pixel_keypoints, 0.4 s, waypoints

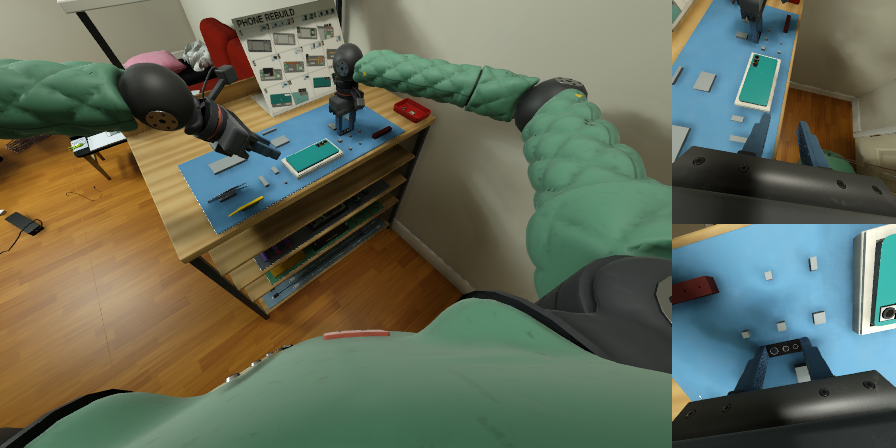R 34 -344 811, 0 55 83, -78 52 -34, 46. L -152 -172 510, 53 7 85, 62 66 -44, 38. Base. Camera 504, 0 -55 -83

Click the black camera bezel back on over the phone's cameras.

R510300485514348485502357490 L382351500 B500500500
